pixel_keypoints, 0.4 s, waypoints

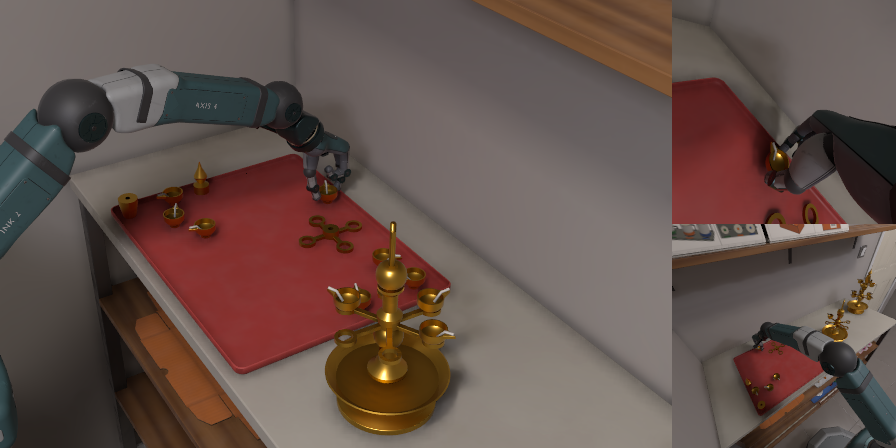R -16 -64 1729, 0 84 55, 75 -36 55, 19, tips 15 23 125, 15 71 126, 6 43 74. Base. Camera 930, 0 -83 -55

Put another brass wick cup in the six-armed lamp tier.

R490354499486447502496441497t501509498i501491498m500500496 B500500500
